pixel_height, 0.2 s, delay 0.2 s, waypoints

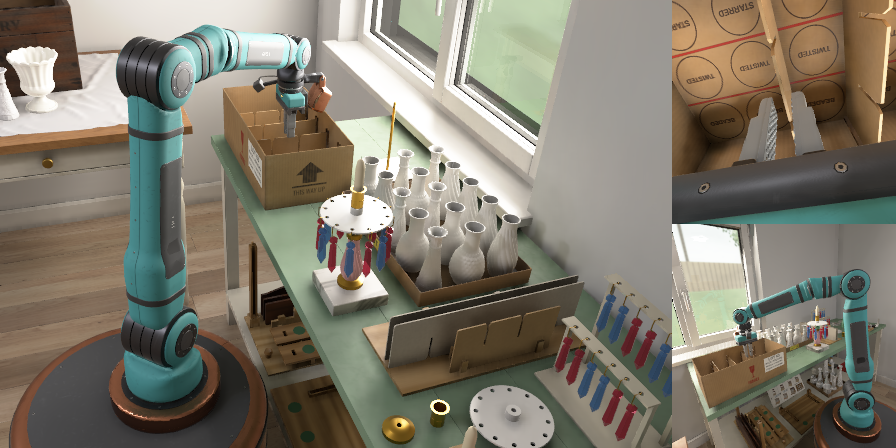R -78 830 1714, 0 100 0, -36 0 93, 16. Base. Camera 962, 3 55 83, 100 -6 0

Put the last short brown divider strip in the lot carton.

R319123211500500500500 B501501500
